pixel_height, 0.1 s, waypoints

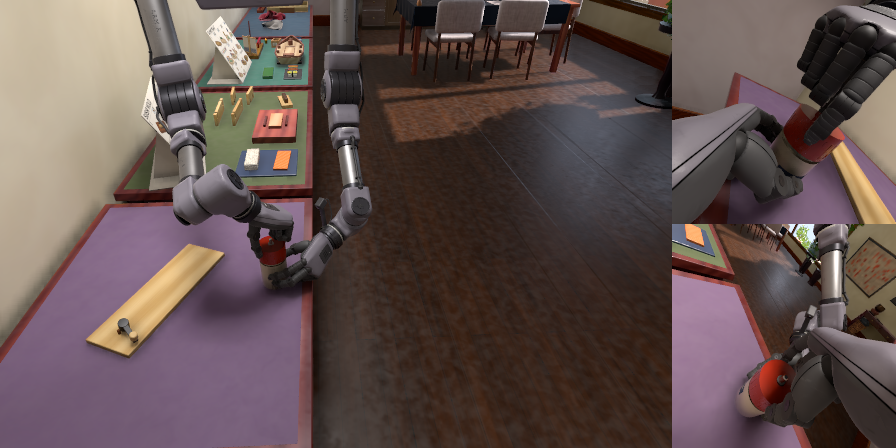R -146 596 761, -1 100 0, 76 1 65, 37, tips 14 10 124, 23 80 125, 5 45 63, -12 43 56, -28 40 51. L -146 666 765, -92 38 -6, -7 1 100, 54, tips 15 -13 124, 24 -83 125, 5 -83 125, -12 -43 56, -28 -40 51. Base. Camera 706, 0 58 82, 100 1 0

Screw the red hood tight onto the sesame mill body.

R271246107500576500485t506536492i497466490m500499501r500499501l500499500 L276267040501499500486t506454484i498525495m500524494r500500500l500501501 B500499500
